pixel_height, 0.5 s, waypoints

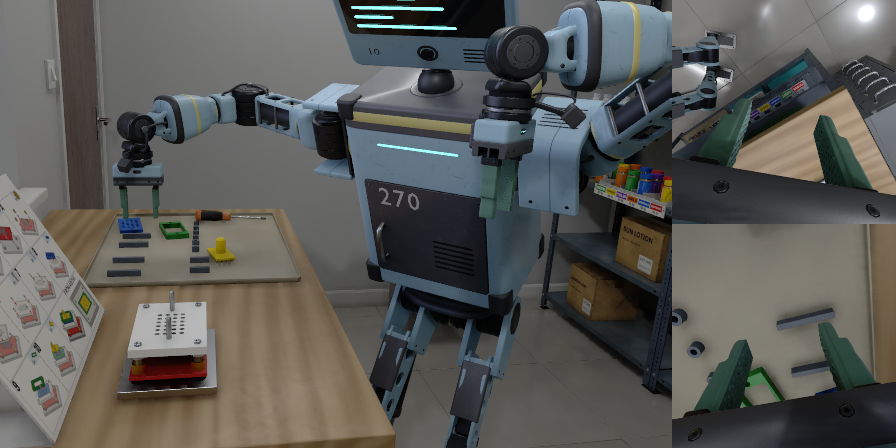R -456 396 1471, 1 100 0, -98 1 -17, 59. L 236 196 855, 0 100 -1, -57 -1 -82, 56. Base. Camera 491, 1 26 96, 100 -5 0

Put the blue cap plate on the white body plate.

R135204079500482501507 L496205295500500500500 B500500500
